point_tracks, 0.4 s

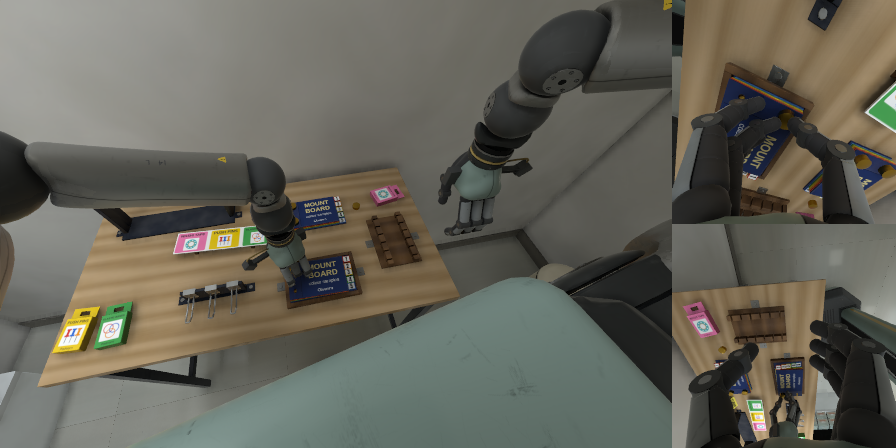R 245 -24 537, 0 57 82, 20 81 -56, 60, tips 0 -39 145, 23 38 146, 0 38 146, -23 38 146. L -115 110 657, 1 57 82, -55 -68 48, 6, tips 0 13 145, 23 -30 147, 0 -11 145, -23 -29 146. Base. Head -22 55. Camera 657, 0 -57 -82
0: (477.0, 169.3, 0.438)
1: (442.6, 197.3, 0.559)
2: (459.7, 226.8, 0.515)
3: (0.000, -0.039, 0.145)
4: (0.023, 0.038, 0.146)
5: (0.000, 0.038, 0.146)
6: (-0.023, 0.038, 0.146)
10: (282.2, 241.8, 0.558)
11: (288.1, 261.6, 0.663)
12: (292.9, 269.4, 0.650)
13: (0.000, 0.013, 0.145)
14: (0.023, -0.030, 0.147)
15: (0.000, -0.011, 0.145)
16: (-0.023, -0.029, 0.146)
base: (0.000, 0.000, 0.000)
head: (-0.380, 0.961)

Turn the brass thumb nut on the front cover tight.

0: (476.6, 169.0, 0.440)
1: (442.3, 197.0, 0.561)
2: (459.5, 226.6, 0.516)
3: (0.000, -0.040, 0.145)
6: (-0.023, 0.039, 0.146)
10: (283.3, 245.1, 0.571)
11: (289.9, 264.4, 0.675)
12: (292.1, 270.9, 0.665)
13: (0.000, 0.012, 0.145)
15: (0.000, -0.006, 0.146)
base: (0.000, 0.000, -0.001)
